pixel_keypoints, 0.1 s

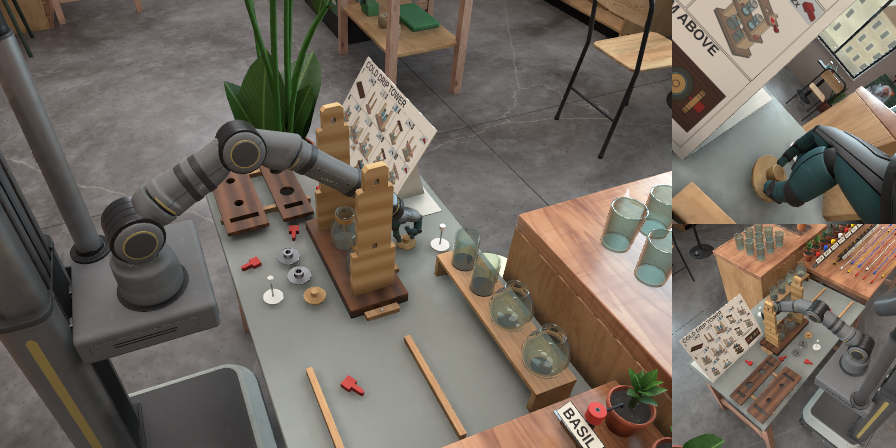R 175 32 1420, 2 74 67, 94 -25 24, 12, tips 13 21 104, 13 56 105, 5 36 62. Base. Camera 1011, -3 -74 -67

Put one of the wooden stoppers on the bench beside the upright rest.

R572463500564519501574516499t500504500i500495500m499500500 B500500500
